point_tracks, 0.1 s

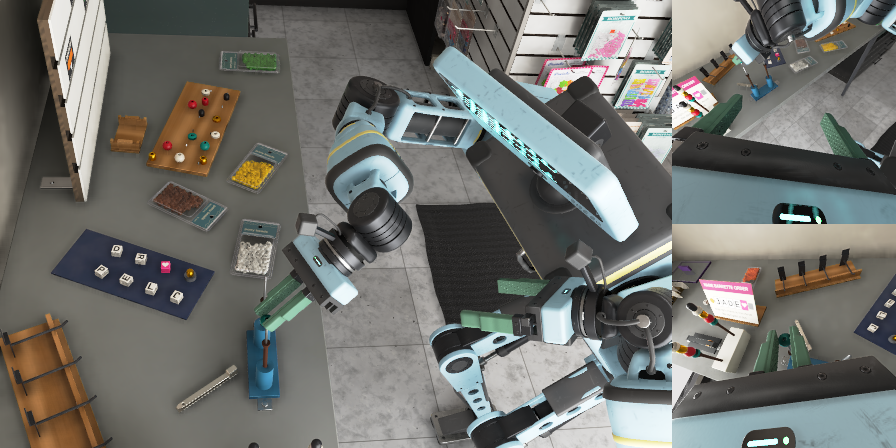R -96 130 1028, -75 65 8, -51 -66 56, 17. L 209 105 985, -81 -3 59, 57 -29 77, 110. Base. Camera 1832, 11 -68 -72
0: (331.4, 259.8, 1.019)
1: (273.6, 324.2, 1.018)
2: (261.6, 305.2, 1.039)
10: (577.2, 309.2, 0.914)
11: (507.3, 283.8, 1.035)
12: (467.9, 319.2, 0.935)
base: (0.000, 0.000, 0.000)

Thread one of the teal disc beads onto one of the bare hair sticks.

0: (330.8, 262.8, 1.023)
1: (272.4, 325.6, 1.024)
2: (262.3, 309.4, 1.041)
